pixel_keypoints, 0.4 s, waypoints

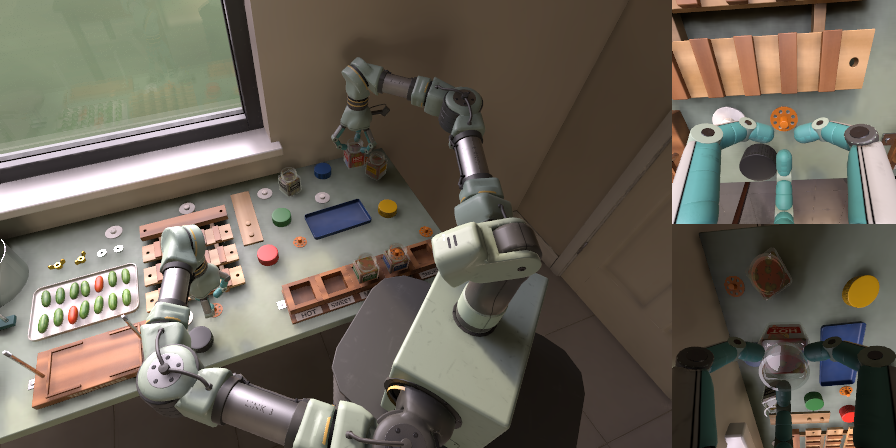R 59 -239 1220, -1 65 76, -23 74 -63, 48, tips 0 -31 134, 28 15 133, -28 16 133. L -317 196 987, -1 64 76, 67 -56 48, 25, tips 0 21 132, 18 -10 132, -18 -10 132. Base. Camera 929, 1 -65 -76

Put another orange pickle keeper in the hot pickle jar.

R520335500519377496515392504t500513494i479491488m520489489 L367588530384617525372632529t500496500i496502500m503502500 B500500500
